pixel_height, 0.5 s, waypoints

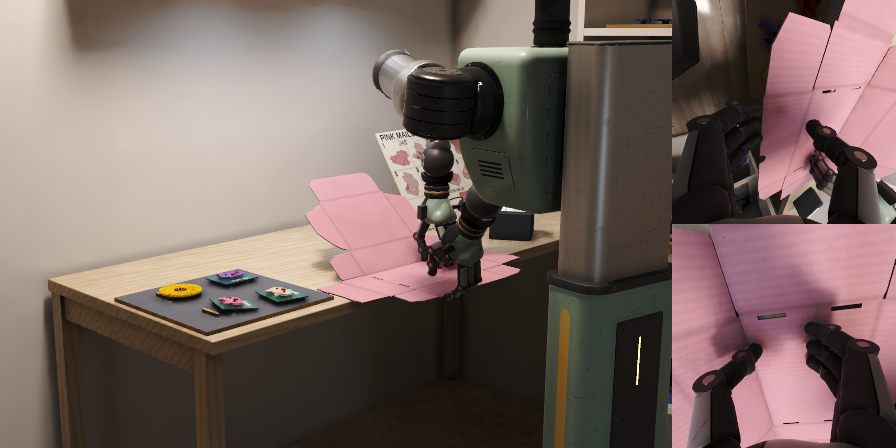R 233 542 2157, 0 100 0, 65 0 -76, 51, tips 0 -35 145, 23 32 146, 0 34 147, -23 34 147. L 229 535 1927, -27 84 46, -64 -52 57, 51, tips 0 35 145, 23 -33 146, 0 -33 146, -23 -33 146. Base. Camera 563, 0 21 98, 100 1 0

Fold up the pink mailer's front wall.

R434264002502501501485t500502500i500507501m500490500r500491500 L442280016498501500500t500500500i500500500m500500500r500500500
